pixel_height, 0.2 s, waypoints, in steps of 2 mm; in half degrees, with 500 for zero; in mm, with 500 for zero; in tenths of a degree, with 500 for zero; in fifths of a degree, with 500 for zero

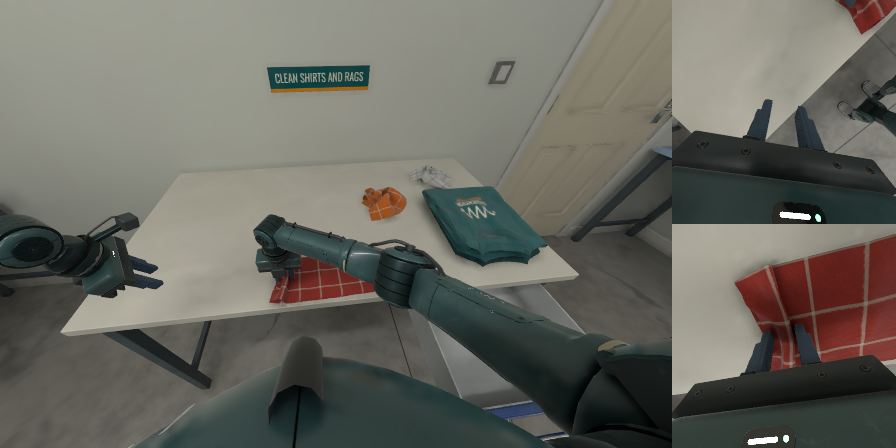R -151 565 378, -2 100 9, 99 1 12, 31. L -404 420 283, 13 93 35, 61 20 -77, 33. Base. Head -7 43. Camera 1380, 0 68 73, 100 0 0

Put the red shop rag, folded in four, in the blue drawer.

R286277405500500500494 L151275480 B500500500 E499500
